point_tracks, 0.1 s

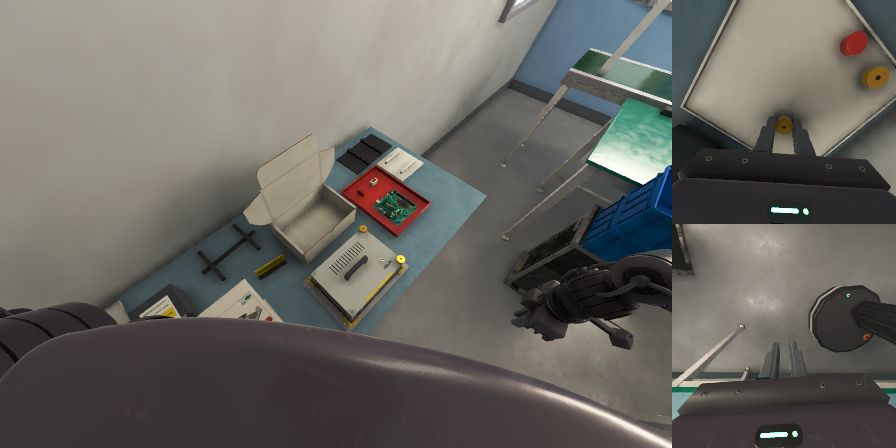R 439 226 578, -1 53 85, -63 65 -41, 12. L -633 321 651, 0 53 85, -98 -16 10, 23. Base. Head 10 58. Camera 743, 0 -53 -85
0: (558.3, 305.7, 0.477)
1: (520.9, 312.4, 0.585)
2: (516.5, 323.5, 0.572)
10: (55.5, 336.3, 0.549)
11: (92.1, 340.7, 0.653)
12: (106.3, 344.1, 0.649)
base: (0.000, 0.000, 0.000)
head: (0.173, 1.011)

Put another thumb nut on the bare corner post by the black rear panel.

0: (558.5, 305.8, 0.477)
1: (520.9, 312.4, 0.585)
2: (516.6, 323.5, 0.572)
10: (53.1, 336.0, 0.544)
11: (94.2, 341.3, 0.647)
12: (100.8, 342.9, 0.645)
head: (0.172, 1.011)
